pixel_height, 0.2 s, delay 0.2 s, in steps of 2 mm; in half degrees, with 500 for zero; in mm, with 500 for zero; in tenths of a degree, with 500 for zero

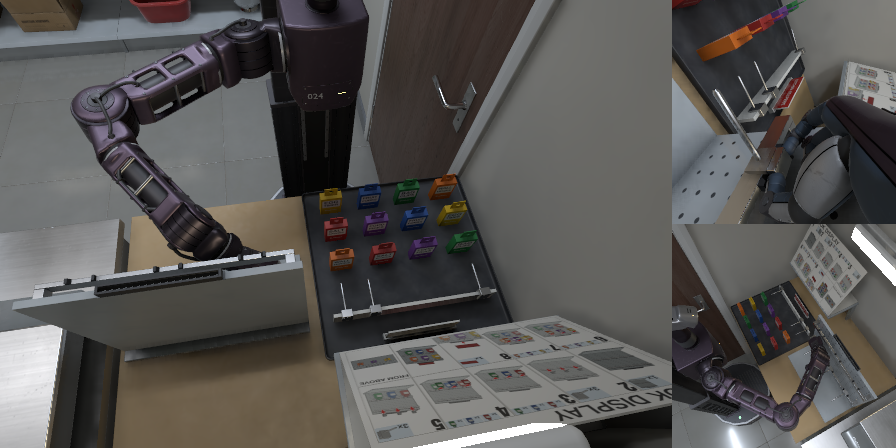R -107 716 225, 7 89 -45, 99 0 16, 11, tips 14 22 91, 15 54 92, 5 38 53, -9 36 47, -19 36 43. Base. Camera 1768, 3 89 46, 100 -4 0

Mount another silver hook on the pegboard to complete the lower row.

R265290526500500500505t499495501i499504500m500500500r500500500l500500500 B500500500
